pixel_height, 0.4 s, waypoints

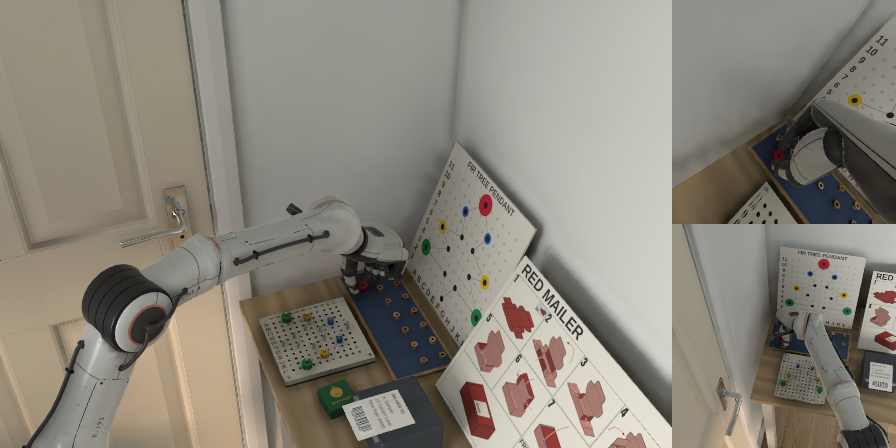R 35 1139 1277, -9 99 9, 71 0 70, 8, tips 21 45 177, 24 86 178, 8 62 98, -14 58 87, -31 57 79. Base. Camera 1169, -1 61 79, 100 2 0

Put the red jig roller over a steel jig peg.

R362276045500501500492t500504499i500497499m500500499r499501499l501500499 B500500500
